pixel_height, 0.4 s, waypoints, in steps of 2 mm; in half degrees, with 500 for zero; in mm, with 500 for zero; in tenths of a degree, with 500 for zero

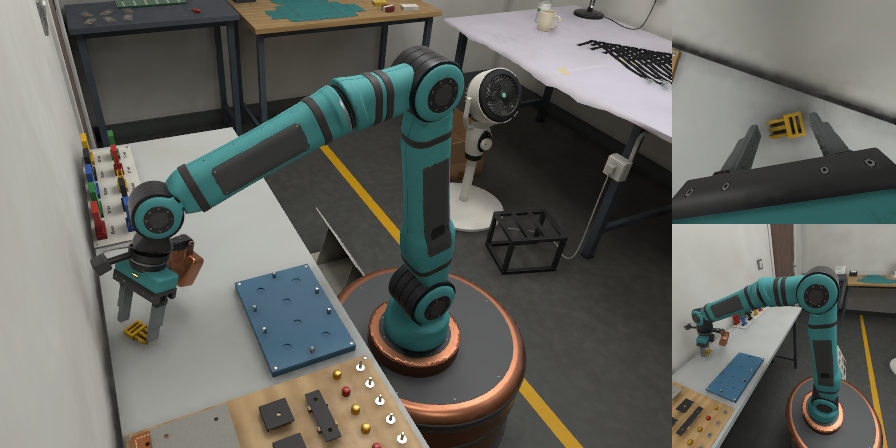R -331 750 669, -21 93 -31, -83 0 56, 68. Base. Camera 1632, 2 60 80, 100 -4 0

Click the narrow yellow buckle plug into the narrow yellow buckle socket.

R140329432500499500500 B500500500
